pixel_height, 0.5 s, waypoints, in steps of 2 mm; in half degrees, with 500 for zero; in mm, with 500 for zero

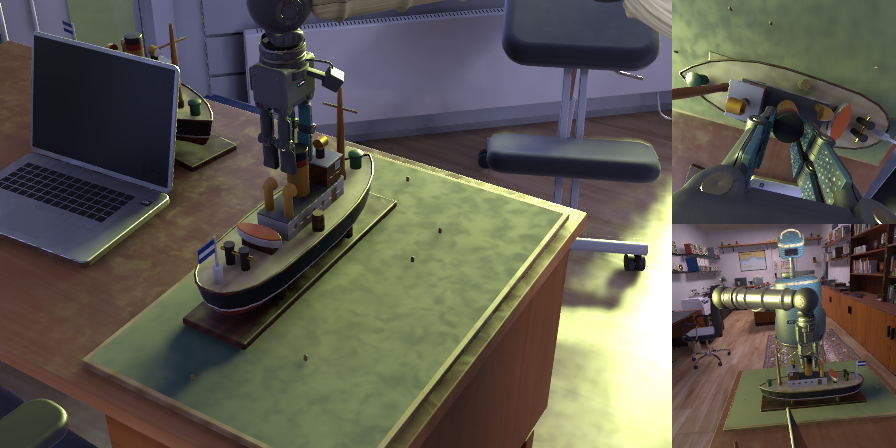R -81 721 1245, 0 100 0, -54 1 -84, 30. Camera 1657, -1 56 83, 100 2 0

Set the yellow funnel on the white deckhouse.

R288157463500500500470
